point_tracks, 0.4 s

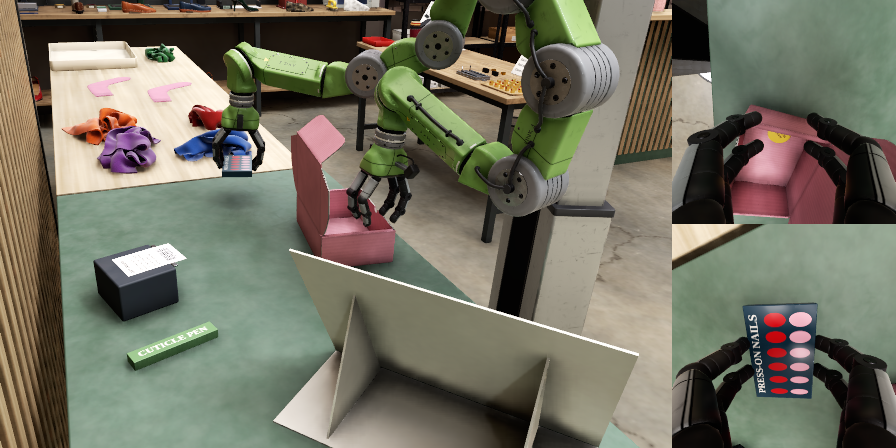R -249 -158 1534, -11 90 42, 99 5 15, 68, tips 18 -45 147, 18 39 146, -18 40 146, -18 -44 147. L 81 -20 1216, -14 90 41, -84 12 -53, 49, tips 18 33 147, 18 -32 146, -18 -32 146, -18 32 146. Base. Camera 637, 4 -90 -43
0: (239.7, 115.4, 1.483)
1: (220.2, 160.0, 1.527)
2: (255.1, 162.3, 1.540)
3: (0.018, -0.045, 0.147)
4: (0.018, 0.039, 0.146)
5: (-0.018, 0.040, 0.146)
6: (-0.018, -0.044, 0.147)
10: (385.0, 157.5, 1.167)
11: (360.8, 215.2, 1.198)
12: (388.1, 211.6, 1.235)
13: (0.018, 0.033, 0.147)
14: (0.018, -0.032, 0.146)
15: (-0.018, -0.032, 0.146)
16: (-0.018, 0.032, 0.146)
base: (0.000, 0.000, 0.000)

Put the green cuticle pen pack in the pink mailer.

0: (239.2, 115.4, 1.484)
1: (222.6, 160.1, 1.529)
2: (251.7, 162.1, 1.540)
3: (0.018, -0.032, 0.146)
4: (0.018, 0.016, 0.142)
5: (-0.018, 0.016, 0.142)
6: (-0.018, -0.015, 0.142)
10: (382.4, 163.5, 1.103)
11: (362.5, 227.2, 1.126)
12: (383.6, 218.5, 1.176)
13: (0.018, 0.032, 0.147)
14: (0.018, -0.033, 0.147)
15: (-0.018, -0.032, 0.147)
16: (-0.018, 0.033, 0.147)
